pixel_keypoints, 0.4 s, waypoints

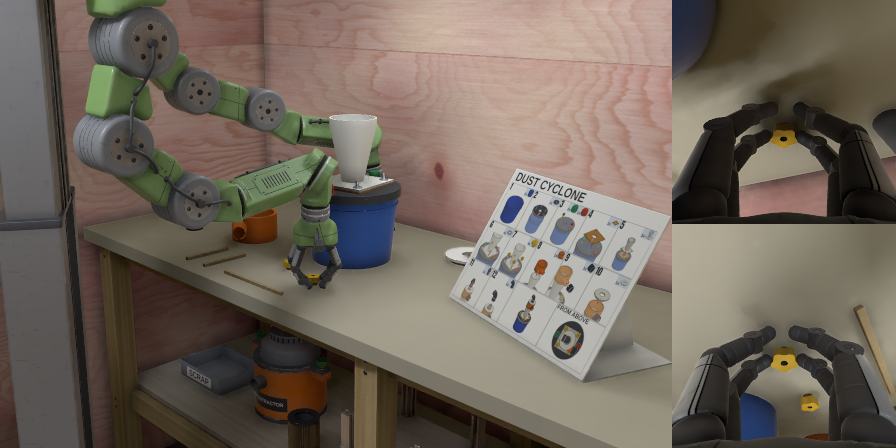R -47 120 1739, -3 90 43, -99 4 -14, 12, tips 18 -16 145, 18 13 144, -18 21 147, -18 -22 147. L 114 17 2115, 16 93 33, -36 -25 90, 14, tips 18 16 146, 18 -14 145, -18 -22 147, -18 22 147. Base. Camera 594, 0 -96 -27

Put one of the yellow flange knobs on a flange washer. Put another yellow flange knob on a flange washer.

R478505500487578500467580499t500496501i500506502m500496500r500505499 L536441499539502501545509498t500503501i500495502m500505500r500495500 B500500500
